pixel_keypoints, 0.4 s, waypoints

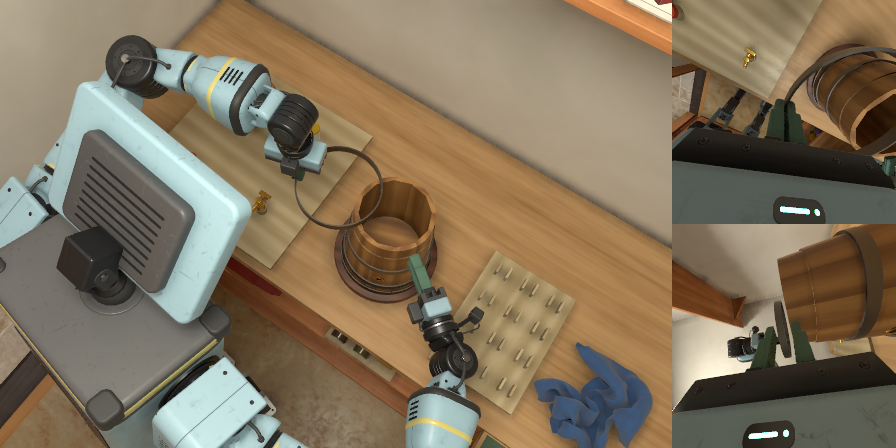R 157 78 1218, -30 -89 35, 0 37 93, 23. L -78 -104 1257, -2 36 93, 95 29 -10, 3. Base. Camera 2292, 0 -37 -93

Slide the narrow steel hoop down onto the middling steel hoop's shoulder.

R599641500 L510412491512454493504451492 B500500500
